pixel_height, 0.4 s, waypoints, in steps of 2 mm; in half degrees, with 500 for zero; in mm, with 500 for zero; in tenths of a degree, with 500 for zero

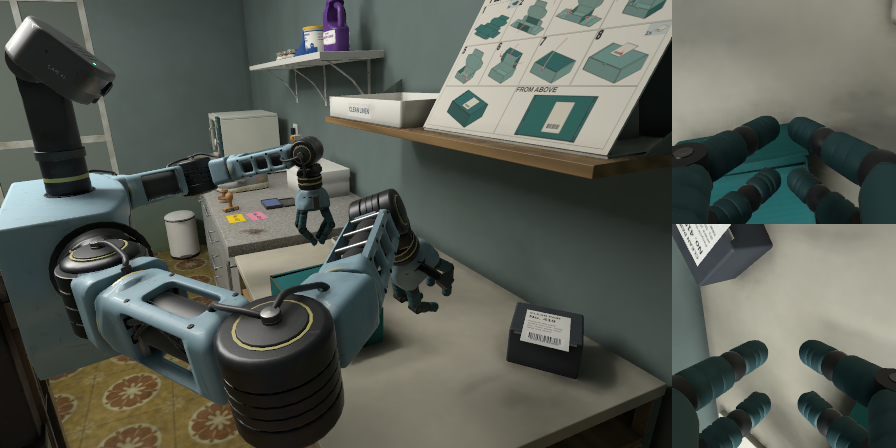R 153 359 658, 45 79 42, -69 61 -39, 18, tips 19 -17 131, 19 17 131, -19 17 131, -19 -17 131. L -66 382 1013, 5 100 3, 96 -5 27, 4, tips 18 10 131, 19 -10 131, -19 -10 131, -19 10 131. Base. Camera 1403, -1 33 95, 100 4 0

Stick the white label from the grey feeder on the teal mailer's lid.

R516298516548499461501t500499500i500500500r500500501 L315236511500500500499t500500500i500500499m500500500r500500500 B500500500
